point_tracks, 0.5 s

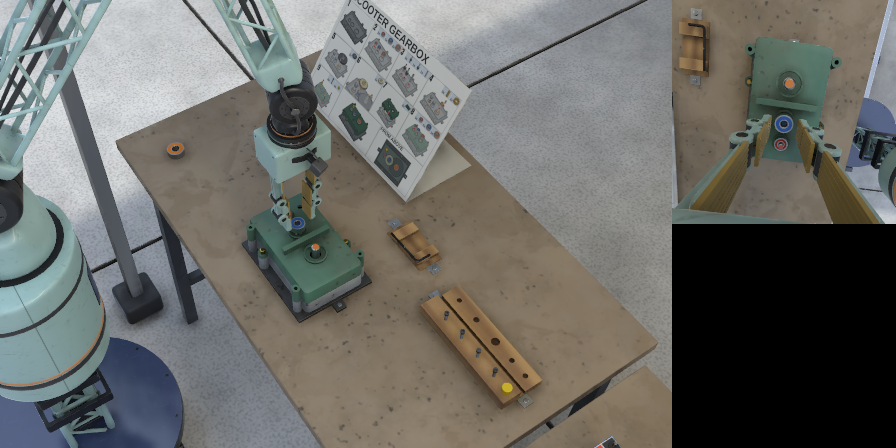R -79 -24 1771, 0 60 80, -83 44 -33, 42. Camera 1547, 0 -60 -80
0: (293.6, 172.3, 1.675)
1: (308.9, 204.4, 1.781)
2: (282.5, 217.8, 1.761)

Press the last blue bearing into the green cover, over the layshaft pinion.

0: (293.6, 172.4, 1.675)
1: (303.4, 207.2, 1.777)
2: (288.1, 215.0, 1.765)
